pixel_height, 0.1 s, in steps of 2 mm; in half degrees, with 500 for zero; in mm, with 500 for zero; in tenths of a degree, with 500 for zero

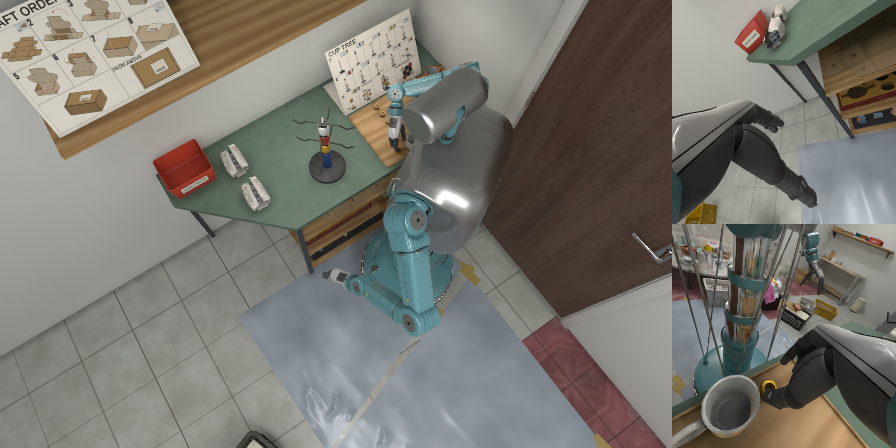R 215 1738 1026, 31 94 -16, -45 0 -89, 28, tips 15 17 125, 15 77 125, 6 43 74. L -40 1785 449, 0 100 0, 89 0 -46, 96, tips 15 12 123, 21 -106 124, 4 -106 125. Base. Camera 2586, -3 93 36, 100 3 0

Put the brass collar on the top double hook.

R399144421501500500501t500500500i500500500m500500499 L340281400i500500500m500500500 B500500500
